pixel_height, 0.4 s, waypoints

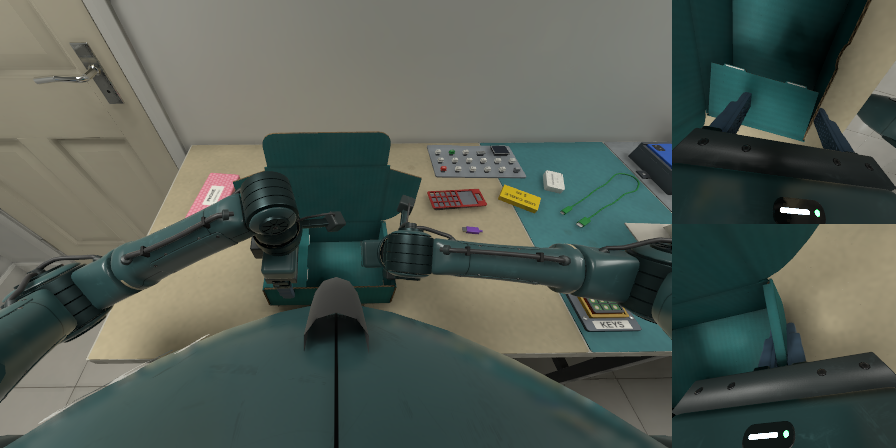R 102 511 323, 0 84 54, 100 -1 2, 9. L -86 461 259, -2 99 13, 3 13 -99, 87. Base. Head 0 52. Camera 537, 0 79 62, 100 0 0

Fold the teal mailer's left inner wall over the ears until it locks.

R381255016499499500498 L292279053469500498469 B500500500 E500500
